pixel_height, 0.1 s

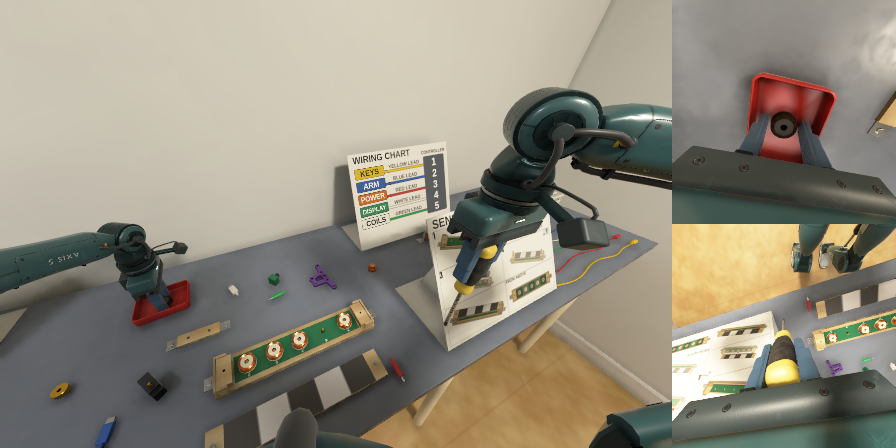R 208 253 244, -1 100 1, -93 -1 -36, 29. L -455 500 375, -1 100 -1, 48 0 -87, 42. Base. Head -8 34. Camera 518, 0 56 83, 100 0 0

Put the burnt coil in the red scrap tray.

R471269266500500500471 L163299018500500500508 B500500500 E500500
